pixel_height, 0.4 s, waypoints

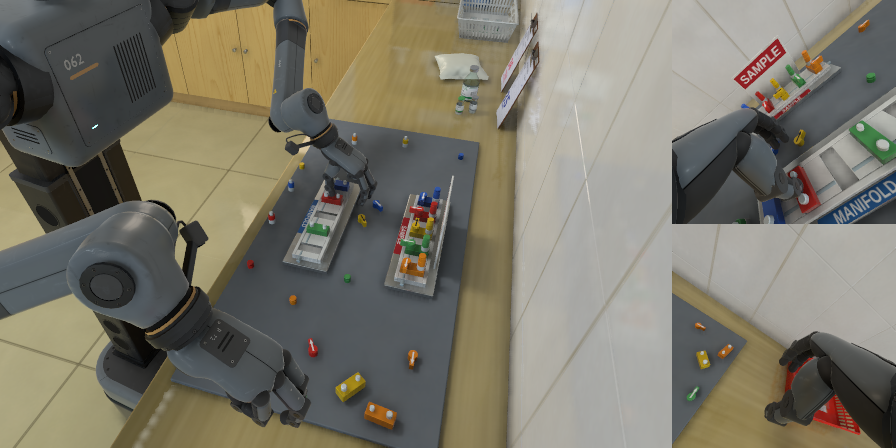R -86 502 249, 0 100 0, 93 0 -37, 60, tips 17 9 123, 27 85 125, 6 85 125, -13 40 66. L 27 691 826, 0 100 0, -95 0 31, 57, tips 17 -10 123, 27 -83 125, 6 -83 124, -13 -40 67. Base. Camera 755, 0 69 72, 100 0 0

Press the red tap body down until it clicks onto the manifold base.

R262393252500500500499t500500500i500500500m500500500r500500500 L346197048500500500499t500499500i500500500m500500500r500500499 B500500500
